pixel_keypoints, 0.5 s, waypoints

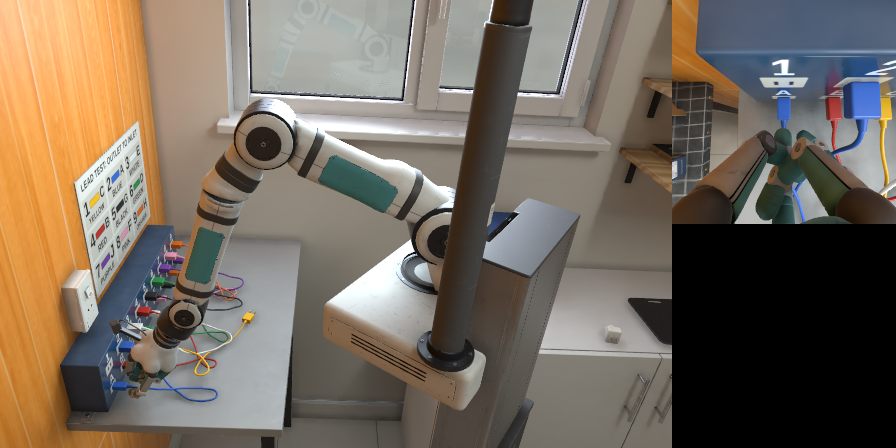R -443 345 1180, -58 71 39, 65 13 74, 21, tips 0 24 108, -23 9 81, 14 19 146, 4 -7 129, -23 -7 146. Base. Camera 944, 5 -88 -48

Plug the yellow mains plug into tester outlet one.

R351643478316687491336690489t500505492i503498512m500500500r505496493l500499501 B500500500
